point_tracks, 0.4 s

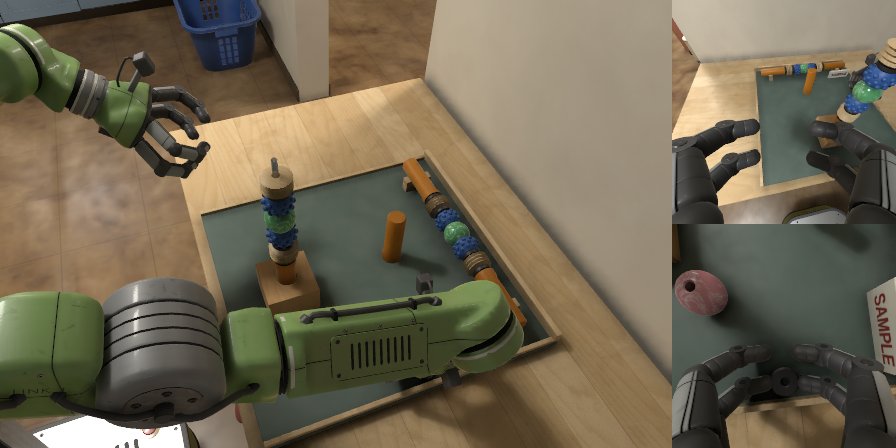R 121 194 775, -9 36 93, 97 -19 17, 19, tips 18 -20 130, 18 15 129, -18 22 130, -18 -21 130. L -193 -119 774, 78 30 54, 16 75 -64, 49, tips 18 33 131, 18 -32 131, -18 -33 131, -18 33 131. Base. Camera 731, 1 -65 -76
0: (439.6, 343.1, 0.664)
1: (404.8, 358.2, 0.772)
2: (429.5, 352.1, 0.779)
3: (0.018, -0.020, 0.130)
4: (0.018, 0.015, 0.129)
5: (-0.018, 0.022, 0.130)
6: (-0.018, -0.021, 0.130)
10: (121.2, 108.0, 0.709)
11: (203.2, 157.9, 0.752)
12: (203.3, 127.3, 0.796)
13: (0.018, 0.033, 0.131)
14: (0.018, -0.032, 0.131)
15: (-0.018, -0.033, 0.131)
16: (-0.018, 0.033, 0.131)
base: (0.000, 0.000, 0.000)

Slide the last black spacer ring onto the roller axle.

0: (440.2, 339.7, 0.657)
1: (405.3, 355.1, 0.765)
2: (429.1, 349.2, 0.772)
3: (0.018, -0.019, 0.130)
4: (0.018, 0.014, 0.129)
5: (-0.018, 0.018, 0.129)
6: (-0.018, -0.016, 0.129)
10: (121.4, 108.1, 0.709)
11: (203.4, 157.8, 0.752)
12: (203.5, 127.4, 0.796)
13: (0.018, 0.032, 0.131)
16: (-0.018, 0.032, 0.131)
